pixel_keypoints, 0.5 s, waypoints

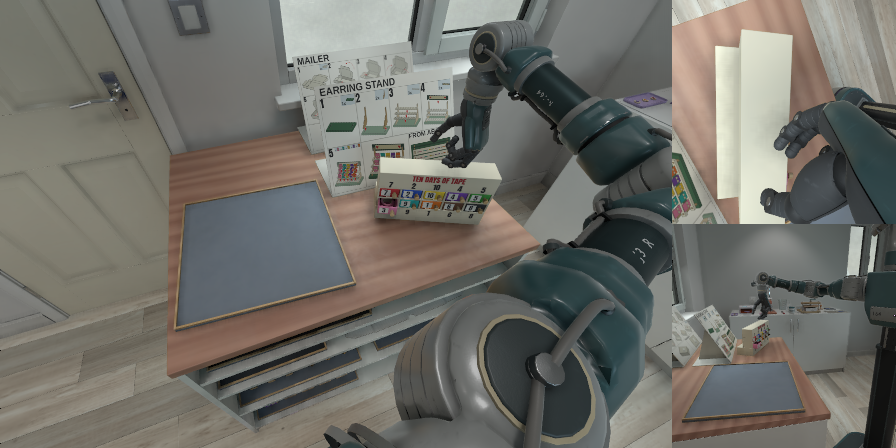R 241 -171 669, -50 22 84, 57 81 13, 40, tips 15 19 125, 24 74 125, 7 74 125, -10 40 66, -22 39 60. Base. Head -50 48. Camera 1421, 0 -67 -74

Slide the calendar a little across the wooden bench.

R636308618588361566605378575t500499500i500499500m500500500r500500500l501500500 B500500500
